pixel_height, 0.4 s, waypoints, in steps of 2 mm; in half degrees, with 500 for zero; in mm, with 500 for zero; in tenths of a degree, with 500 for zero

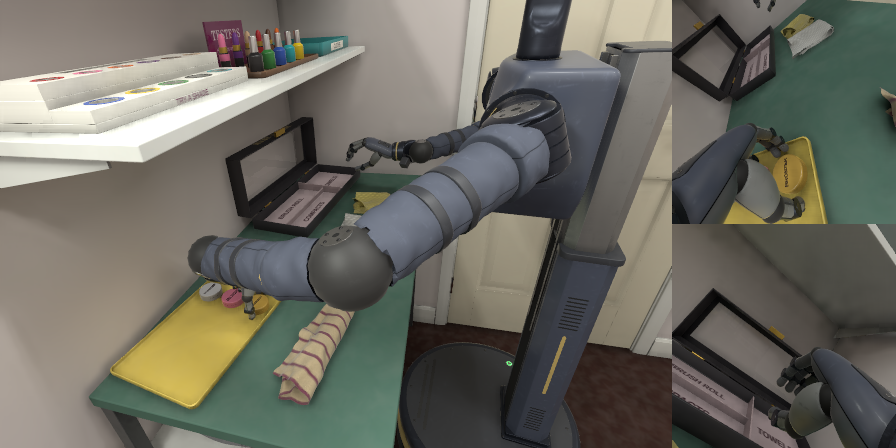R 36 425 1142, -72 65 26, -61 -76 22, 28, tips 15 25 124, 21 68 125, 4 68 125, -12 68 122, -27 71 109. L -208 536 604, 0 100 0, -10 0 -99, 63, tips 15 -9 124, 24 -86 126, 6 -86 125, -10 -40 66, -22 -39 60. Base. Camera 1021, -3 50 87, 100 6 0

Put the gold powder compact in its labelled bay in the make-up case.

R353162298500501500499t500501500i500500500m500500500r500500500l500501500 L256302240500500500499t500500500i500500500m500500500r500500500l500500500 B500500500
